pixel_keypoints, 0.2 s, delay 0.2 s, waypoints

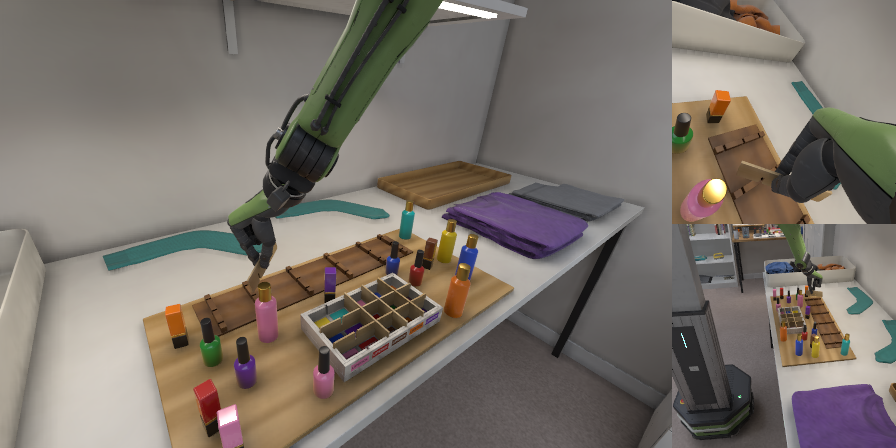R -134 63 538, 4 87 48, -93 -15 34, 0, tips 15 37 125, 17 50 125, 7 44 63, -10 42 57. Base. Camera 418, 3 -89 -45

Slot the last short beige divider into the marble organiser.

R419440514442537502432539495t501513495i501493497m500501499r500501499 B500500501
